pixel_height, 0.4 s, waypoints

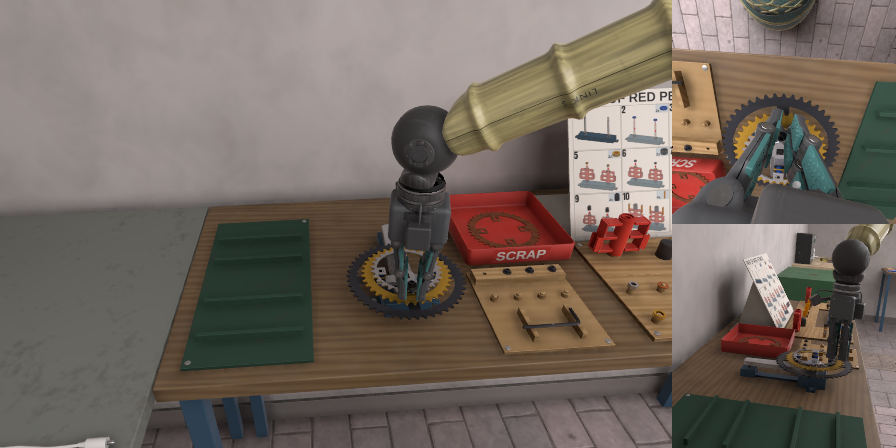R 109 462 546, 0 100 1, -99 0 16, 15. Camera 558, -1 55 84, 100 2 0

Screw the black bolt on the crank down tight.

R419279095500394500500
